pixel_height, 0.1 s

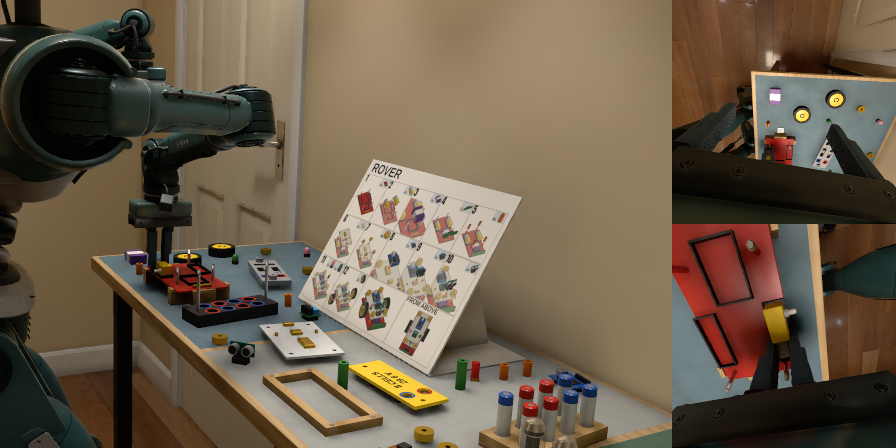R -321 422 1599, -3 100 0, -85 -3 -52, 14. L -415 182 1843, 1 100 0, 94 -1 34, 110. Base. Camera 471, 1 20 98, 100 -5 0

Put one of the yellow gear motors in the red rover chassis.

R156261048501500501486 L138122290 B500500500
